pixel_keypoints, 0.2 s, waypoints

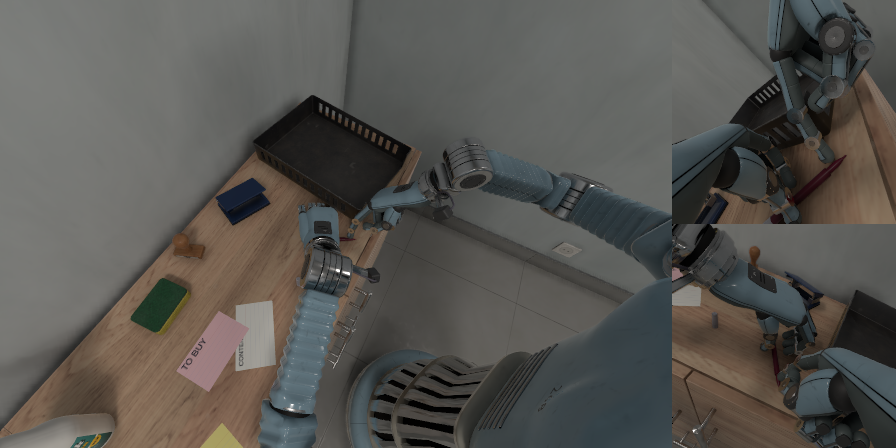R 107 28 684, 15 81 56, -84 -19 51, 0, tips 34 119 86, 32 167 127, 6 63 69, -9 58 62, -21 57 56. L -31 28 716, -15 49 86, 3 87 -49, 25, tips 16 -68 126, 25 -109 126, 6 -110 127, -11 -111 122, -28 -114 106. Camera 1448, 6 -50 -86

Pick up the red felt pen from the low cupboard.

R541449503550519503542517503t500500500i500500500m500500500r500500500l500500500 L492477503486532499486503504t500500500i500498502m500500500r500500500l500500500
